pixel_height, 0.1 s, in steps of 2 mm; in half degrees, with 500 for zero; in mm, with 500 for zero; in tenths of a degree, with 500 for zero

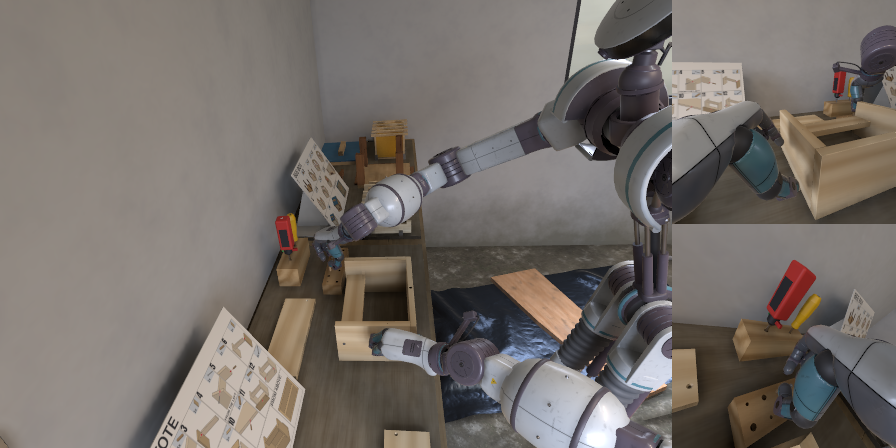R -101 801 1164, -10 99 12, -61 -16 78, 7, tips 24 39 133, 26 78 135, 9 55 93. L 60 794 765, -20 78 60, 94 33 -12, 41, tips 21 -15 153, 21 -100 155, 9 -54 93. Base. Camera 1704, -5 49 87, 100 9 0

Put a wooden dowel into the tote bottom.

R328263449500500500499t500501500i500500500m500500500 L390349455500500500499t500499500i500500500m500500500 B500500500
